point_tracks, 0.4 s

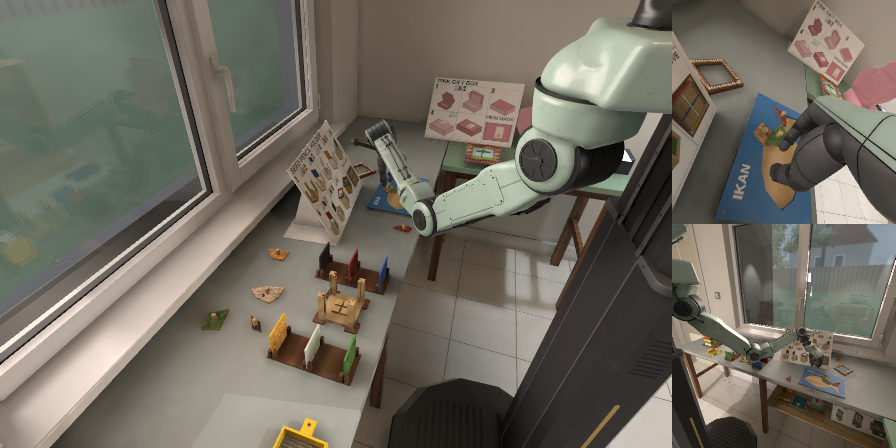R 193 -165 1380, 2 80 60, 58 -49 65, 12, tips 20 35 148, 21 78 151, 8 53 89, -13 49 79. Base. Camera 779, -2 -81 -59
0: (389.1, 149.1, 1.308)
1: (384.7, 180.5, 1.369)
2: (388.8, 177.0, 1.390)
3: (0.020, 0.035, 0.148)
4: (0.021, 0.078, 0.151)
5: (0.008, 0.053, 0.089)
6: (-0.013, 0.049, 0.079)
base: (0.000, 0.000, 0.000)

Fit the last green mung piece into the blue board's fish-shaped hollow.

0: (372.3, 157.1, 1.226)
1: (369.5, 190.5, 1.285)
2: (372.5, 186.2, 1.308)
4: (0.021, 0.079, 0.151)
